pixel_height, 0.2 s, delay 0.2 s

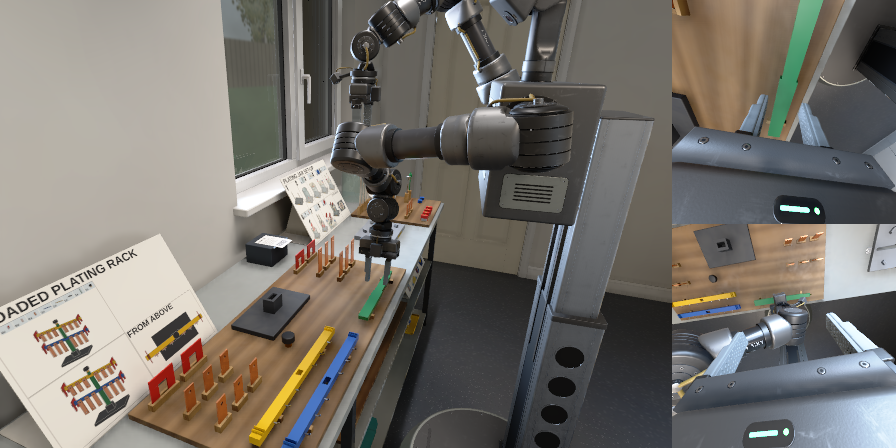R 73 144 1101, 0 100 0, 30 0 95, 110. L 126 567 1037, -6 99 -16, 93 0 -37, 44. Base. Camera 654, 0 36 93, 100 -1 0

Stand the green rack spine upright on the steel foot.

R361129510 L375288057 B500500500
